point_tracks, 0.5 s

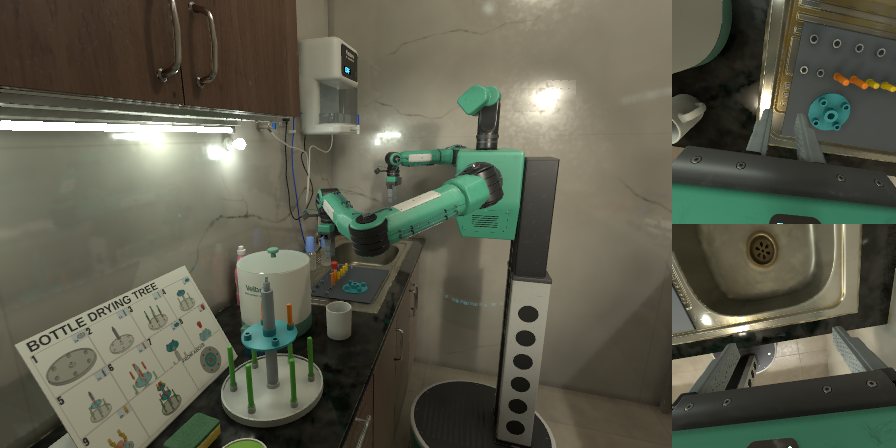R 299 -134 1908, 1 97 23, 35 -22 91, 110. L -22 110 1342, 2 97 23, 34 -22 92, 27. Base. Camera 609, -2 -97 -23
0: (391.9, 175.0, 1.880)
1: (388.8, 199.7, 1.849)
2: (393.8, 195.9, 1.967)
10: (328.6, 221.1, 1.315)
11: (331.4, 250.7, 1.363)
12: (326.9, 254.4, 1.321)
base: (0.000, 0.000, 0.000)

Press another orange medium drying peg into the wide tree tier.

0: (391.9, 174.9, 1.880)
1: (388.9, 199.7, 1.848)
2: (393.9, 195.8, 1.967)
10: (329.3, 225.2, 1.346)
11: (332.0, 254.1, 1.394)
12: (327.7, 257.7, 1.351)
